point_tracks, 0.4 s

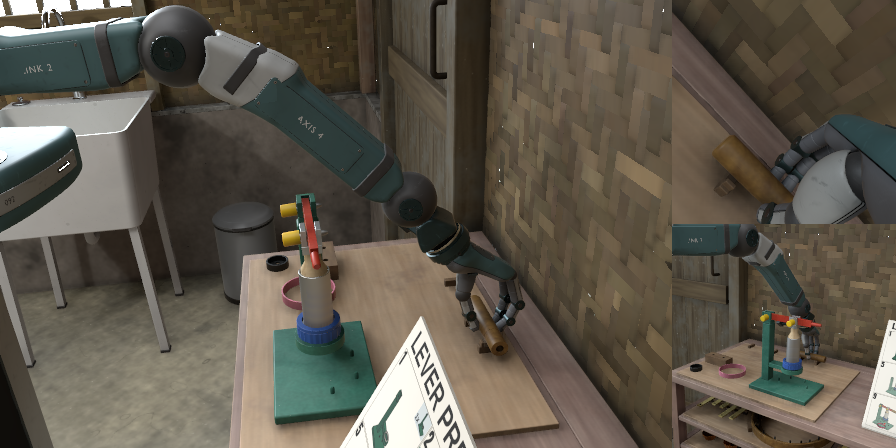R 226 146 948, 7 94 32, 99 -10 6, 20, tips 15 29 124, 24 64 125, 6 64 125. Base. Camera 584, -7 -91 -42
0: (486.0, 245.5, 0.909)
1: (472.8, 321.6, 0.947)
2: (498.7, 318.8, 0.949)
3: (0.015, 0.029, 0.124)
4: (0.024, 0.064, 0.125)
5: (0.006, 0.064, 0.125)
base: (0.000, 0.000, 0.000)

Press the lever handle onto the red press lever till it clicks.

0: (488.8, 228.6, 0.883)
1: (478.5, 305.8, 0.925)
2: (495.2, 304.6, 0.925)
3: (0.017, 0.045, 0.120)
4: (0.023, 0.056, 0.123)
5: (0.006, 0.055, 0.122)
